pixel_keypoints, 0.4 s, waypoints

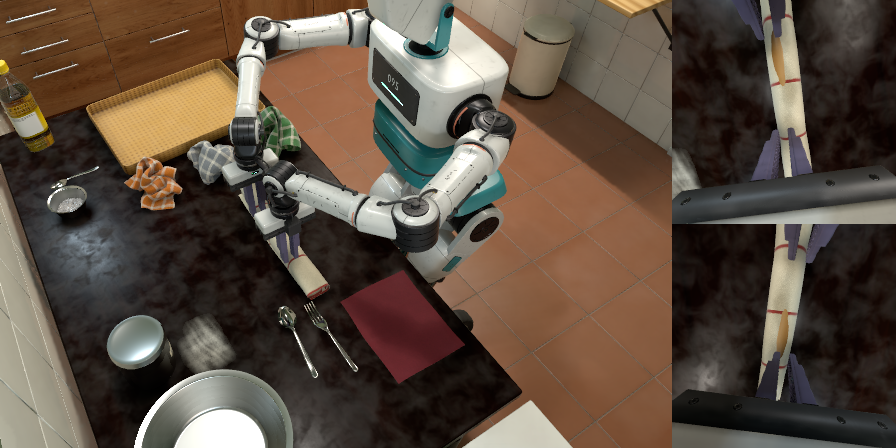R -202 -39 1452, 0 64 77, -85 40 -34, 15. L -112 73 1356, 0 64 77, 85 -40 34, 15. Base. Camera 1897, 0 -64 -77

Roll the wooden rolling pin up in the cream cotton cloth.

R410431498421476497411483499 L444501498456543499440554498 B500500500
